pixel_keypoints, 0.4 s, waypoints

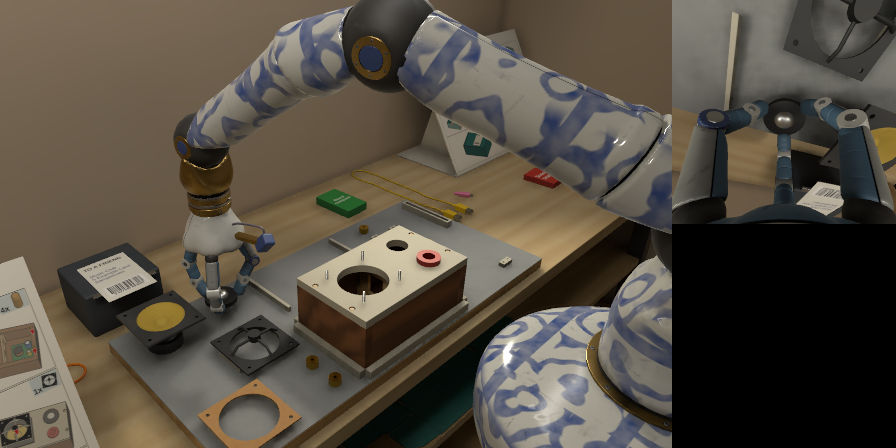R -177 107 904, 0 87 49, -84 27 -48, 43, tips 0 -29 147, 26 15 146, -26 15 147. Base. Camera 584, 0 -87 -49

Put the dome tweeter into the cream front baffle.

R379482488401578485373593493t500516494i481489491m519489491 B500500500
